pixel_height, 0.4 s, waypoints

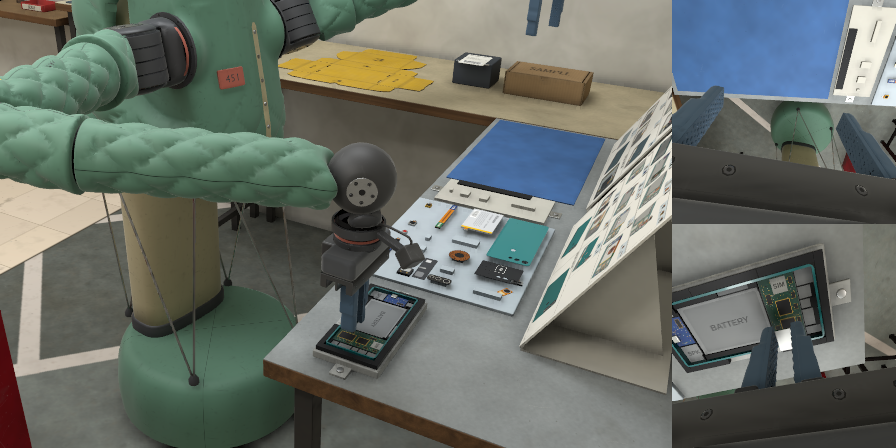R 42 554 787, 0 100 0, -48 0 -88, 15. L 433 283 1445, 0 100 0, -60 0 -80, 110. Camera 600, 2 46 89, 100 -3 0

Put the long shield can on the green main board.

R350330028500497500498 L543024317500500500500
